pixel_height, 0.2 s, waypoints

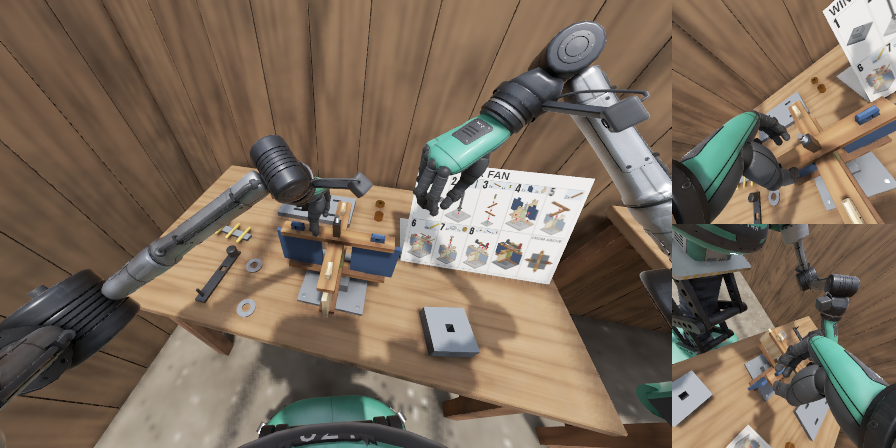R 177 254 286, 0 100 0, -96 0 -28, 11, tips 15 34 124, 24 60 125, 7 60 125, -10 40 66, -21 39 60. L -36 353 342, 1 100 -1, -17 0 -99, 44, tips 15 -17 125, 24 -76 126, 6 -76 125, -10 -40 66, -22 -40 59. Base. Head -3 41. Camera 590, 0 73 69, 100 -1 0

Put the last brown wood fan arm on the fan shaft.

R438204336500500500501t500499500m500502500r500500500l500500500 L320220237500500499486t500491500i500509500m500508500l500500500 B500500500
